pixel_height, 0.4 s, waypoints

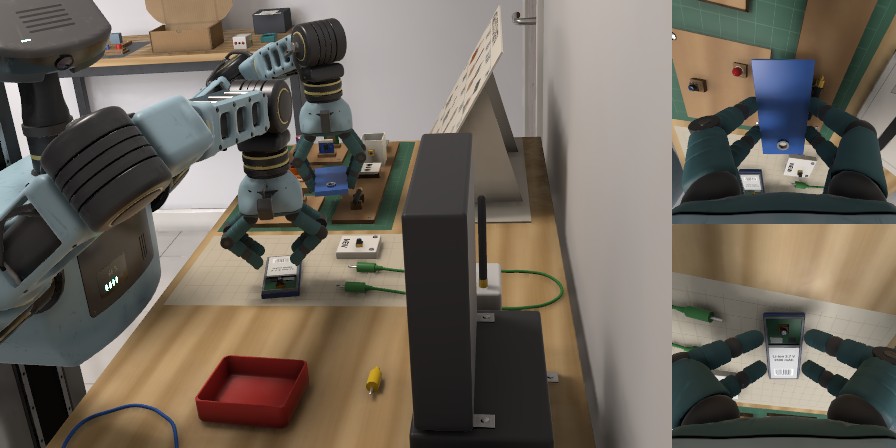R -119 479 1017, 0 100 0, -100 0 -2, 35, tips 19 -25 110, 19 26 111, -19 26 111, -19 -26 111. L -47 454 1278, 0 100 0, 100 0 1, 45, tips 19 30 130, 19 -32 131, -19 -32 131, -19 30 131. Base. Camera 517, -3 39 92, 100 9 0

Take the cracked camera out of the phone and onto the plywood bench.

R278267030501500500480t500510499i500489498m500489498r500511498 L331177062500500500485t500464485i500555465m500555464r500447466 B500500500
